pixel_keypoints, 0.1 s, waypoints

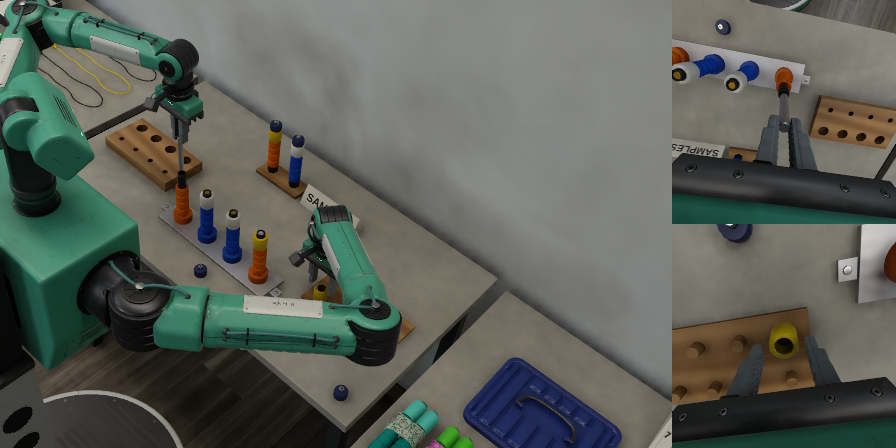R -32 141 1865, -11 70 71, -75 -52 39, 46. L -360 -204 1836, -11 70 71, -75 -53 40, 12. Base. Camera 1477, 12 -70 -71

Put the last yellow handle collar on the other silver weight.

R490545508495607508474584508 L344313506341371505349379507 B500500500
